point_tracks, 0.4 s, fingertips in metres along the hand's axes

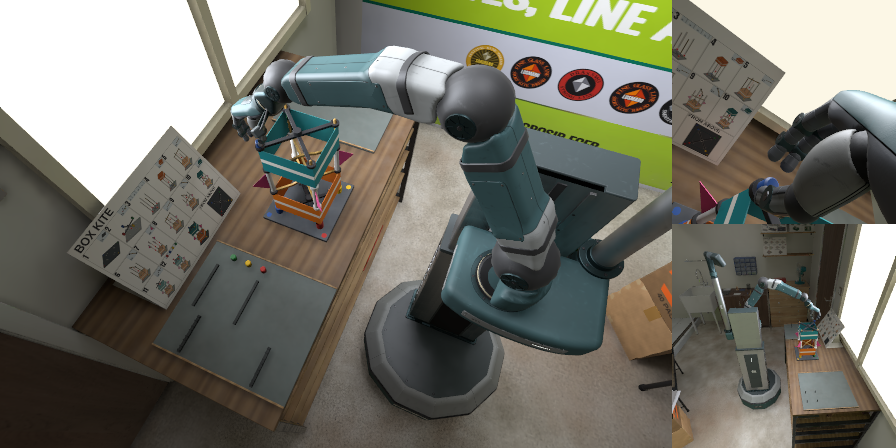R -193 -203 926, 2 50 87, -82 -49 30, 24, tips 15 27 125, 23 67 125, 6 67 125. Base. Camera 1076, -3 -48 -88
0: (242.2, 97.7, 0.821)
1: (260.6, 141.1, 0.919)
2: (246.4, 133.1, 0.932)
3 thumb: (0.015, 0.027, 0.125)
4 index: (0.023, 0.067, 0.125)
5 middle: (0.006, 0.067, 0.125)
base: (0.000, 0.000, 0.000)

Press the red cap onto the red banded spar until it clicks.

0: (234.2, 126.5, 0.837)
1: (253.8, 165.5, 0.936)
2: (238.9, 158.3, 0.948)
3 thumb: (0.016, 0.027, 0.125)
4 index: (0.023, 0.066, 0.125)
